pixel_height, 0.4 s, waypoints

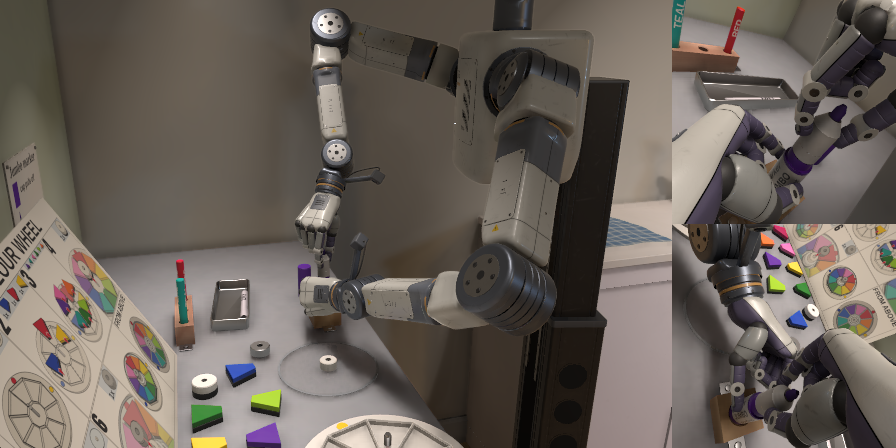R -28 426 1113, 0 100 0, -42 0 -91, 11, tips 15 28 124, 16 64 125, 6 45 63, -10 43 56, -22 42 51. L -26 492 1109, 13 44 89, 99 0 -14, 12, tips 15 -30 123, 15 -68 125, 7 -45 63, -11 -43 56, -22 -42 51. Camera 568, 0 30 95, 100 0 0

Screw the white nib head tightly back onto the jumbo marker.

R323259142500583500489t502509498i501493498m500500500r500500499l501500500 L324289076500500500488t504465484i510546474m500501500r500500500l500500500
